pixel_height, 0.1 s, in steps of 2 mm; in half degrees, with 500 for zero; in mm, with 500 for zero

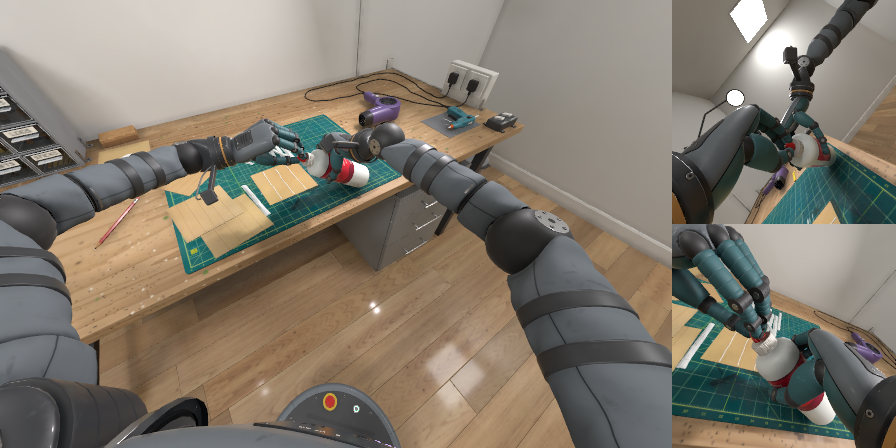R -29 370 491, -36 92 15, -35 -28 90, 50, tips 15 13 124, 20 78 125, 4 79 125, -12 81 122, -28 78 109. L -87 310 457, 69 59 41, -65 76 1, 4, tips 15 -36 124, 21 -57 126, 4 -53 125, -12 -49 122, -27 -51 110. Camera 1211, 0 77 64, 100 0 0

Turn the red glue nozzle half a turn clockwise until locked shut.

R324168421500500500485t499523496i500488498m500493499r500497499l501498500 L298156450537532523496t500487495i499510496m500502499r500500500l500500500
